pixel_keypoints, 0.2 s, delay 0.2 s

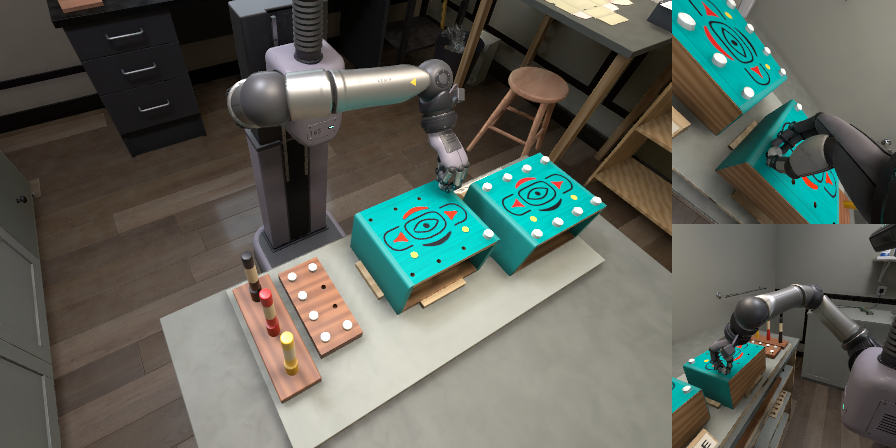R 222 -88 755, -5 59 80, 49 71 -50, 10, tips 13 28 105, 20 51 105, 5 52 105, -8 35 49. Base. Camera 708, 4 -60 -80

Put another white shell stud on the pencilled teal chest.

R625372511603435506608444513t501509497i499496499m500495498 B500500500
